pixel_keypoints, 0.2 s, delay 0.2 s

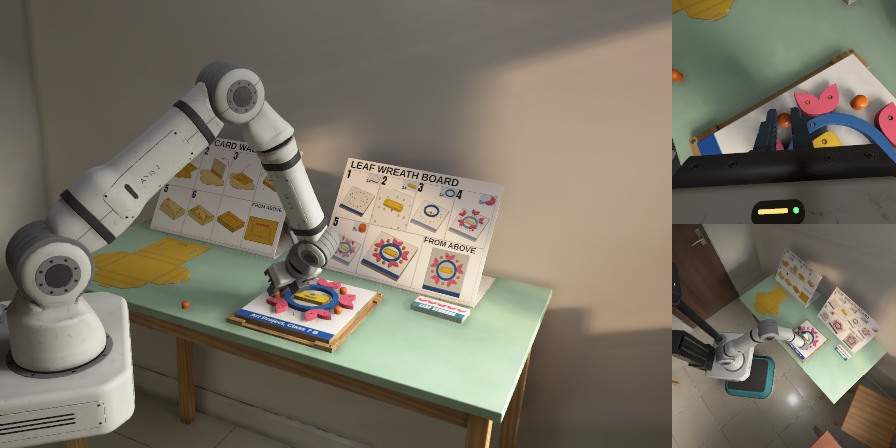R -136 149 1501, -45 47 76, 80 -18 58, 16. Camera 1488, 4 -94 -35

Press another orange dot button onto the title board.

R460563499431599497449591502
